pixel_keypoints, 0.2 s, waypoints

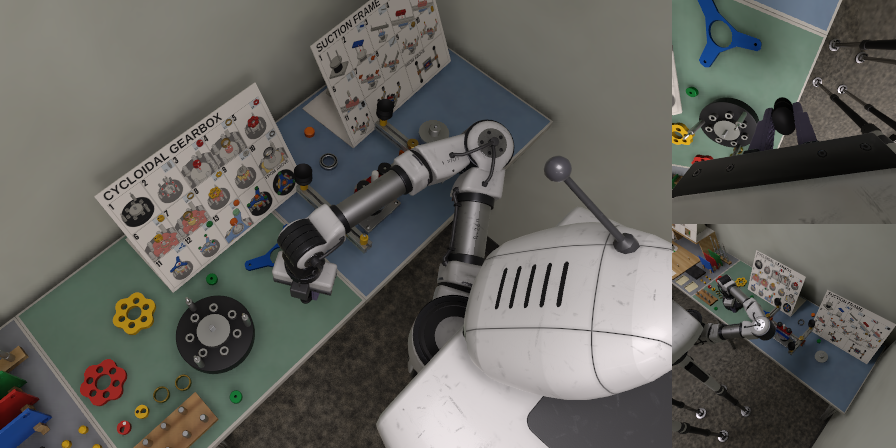R -58 135 1109, -1 46 89, 97 23 -10, 25. Base. Camera 1227, 1 -45 -89

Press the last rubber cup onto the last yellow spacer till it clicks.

R487530502478565501496572502
